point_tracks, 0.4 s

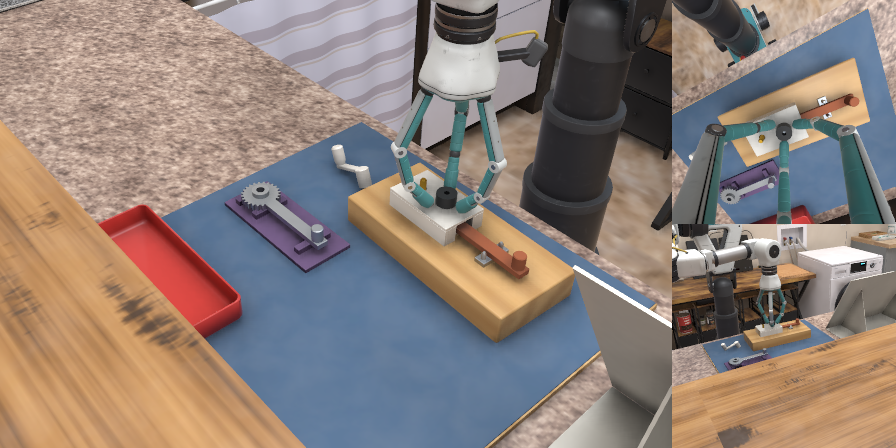R 127 -34 883, 1 76 64, -28 62 -73, 31, tips 0 -22 199, 19 11 200, -19 11 199. Camera 636, -1 -76 -64
0: (455.3, 103.4, 0.806)
1: (449.6, 180.8, 0.902)
2: (442.0, 207.0, 0.865)
3: (0.000, -0.022, 0.199)
4: (0.019, 0.011, 0.200)
5: (-0.019, 0.011, 0.199)

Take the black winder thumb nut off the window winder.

0: (456.1, 102.2, 0.806)
1: (450.8, 180.8, 0.900)
2: (441.0, 205.4, 0.865)
3: (0.000, -0.020, 0.199)
4: (0.016, 0.010, 0.200)
5: (-0.017, 0.010, 0.199)
